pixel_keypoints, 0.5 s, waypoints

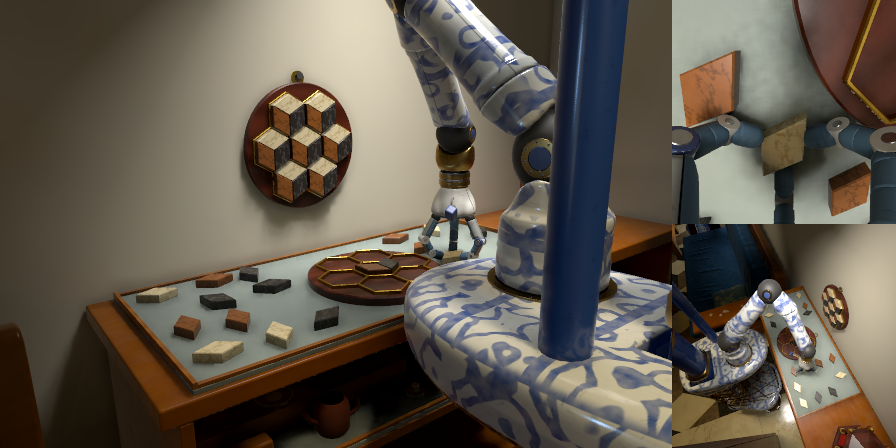R 237 68 1132, 2 97 26, -71 -16 68, 38, tips 0 -27 133, 23 14 133, -23 13 133. Base. Camera 374, -3 -97 -25

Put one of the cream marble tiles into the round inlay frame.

R615448494622537498604531489t500503498i498498498m503498499 B500500500
